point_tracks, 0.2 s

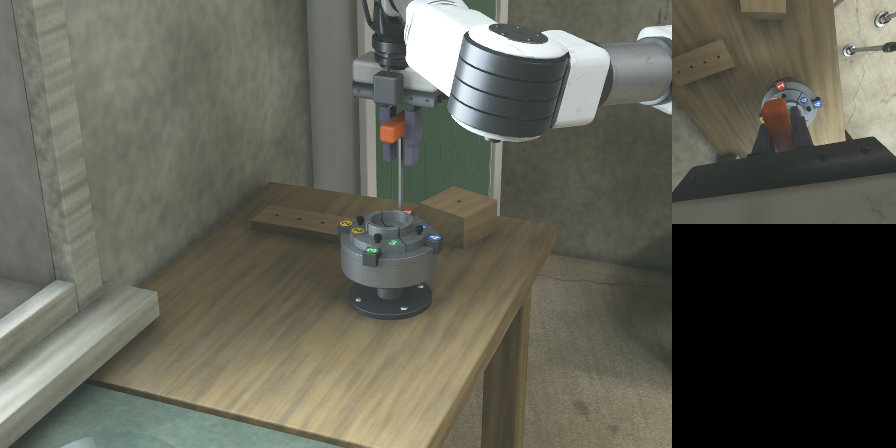R 82 -90 1350, 3 90 43, 88 18 -44, 19. Base. Camera 687, -3 -90 -43
0: (399.7, 59.6, 1.299)
1: (385.7, 149.3, 1.358)
2: (413.8, 154.2, 1.341)
base: (0.000, 0.000, 0.000)

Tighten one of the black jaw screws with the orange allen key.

0: (399.7, 59.5, 1.299)
1: (391.9, 151.9, 1.350)
2: (407.7, 151.3, 1.350)
